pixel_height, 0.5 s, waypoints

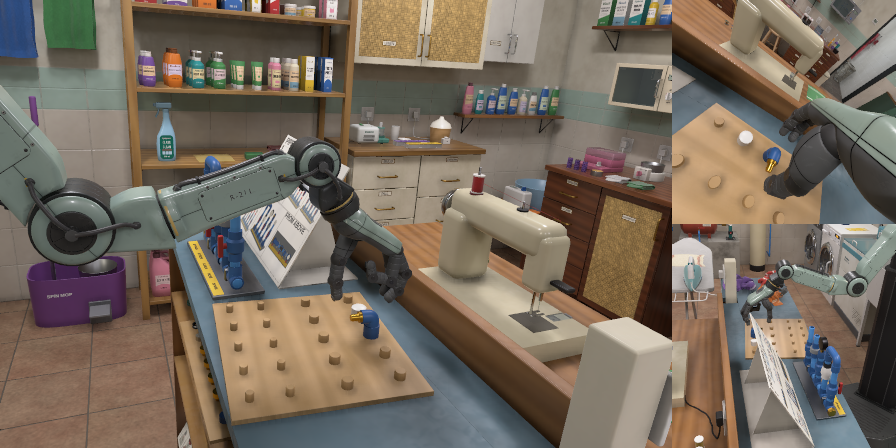R 73 401 833, -6 100 -2, 95 6 30, 75, tips 20 9 149, 31 103 150, 8 103 150, -13 49 79. Camera 500, 2 32 95, 100 -6 0

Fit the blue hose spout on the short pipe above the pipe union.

R367295091500501499501t500500500i500500500m500500500r500500499
